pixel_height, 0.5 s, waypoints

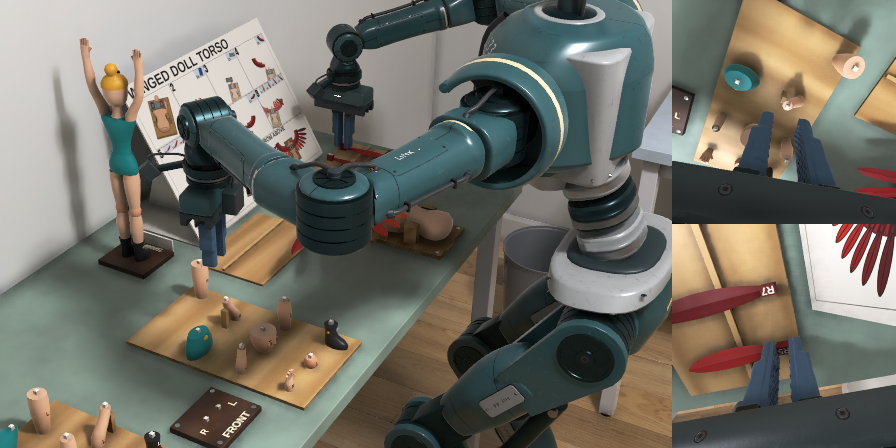R 21 881 1844, 0 100 -1, -88 0 48, 11. L -172 770 1233, 0 100 0, 29 0 96, 22. Base. Camera 909, 0 50 86, 100 -1 0

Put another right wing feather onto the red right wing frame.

R349118086500489500498 L213252139500500500500
